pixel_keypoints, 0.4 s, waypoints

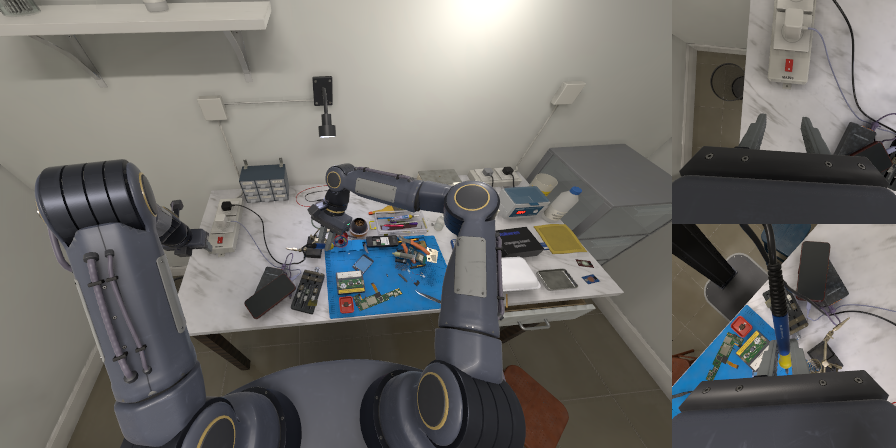R -35 63 782, -23 83 51, -80 -46 39, 16. L -431 77 801, -8 34 94, 99 -6 10, 50. Base. Head -6 50. Camera 827, 0 -64 -77

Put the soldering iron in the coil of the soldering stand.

R489475501490530500483528486 L343521486374537487350539487 B500500500 E499499
